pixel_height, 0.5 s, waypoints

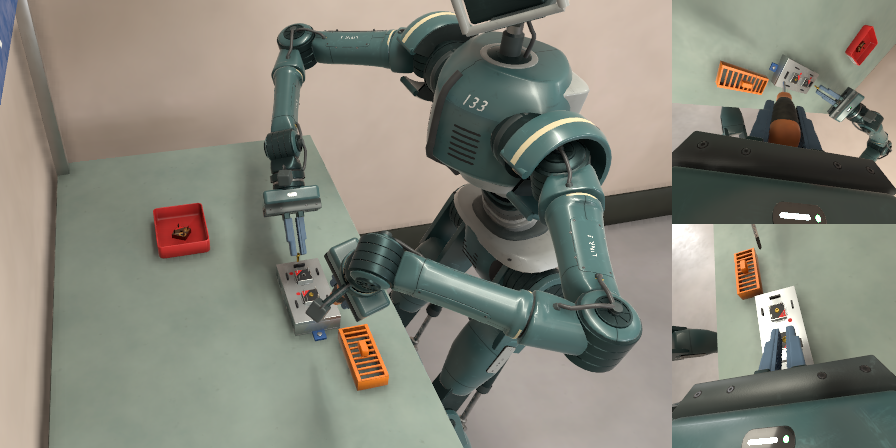R -36 893 1019, 18 71 -68, -97 0 -26, 8. L 45 773 783, -16 82 55, -47 -55 69, 29. Base. Camera 1000, 3 63 78, 100 -4 0

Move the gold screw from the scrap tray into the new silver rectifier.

R302259087500497499498 L342291227500500500471 B500500500
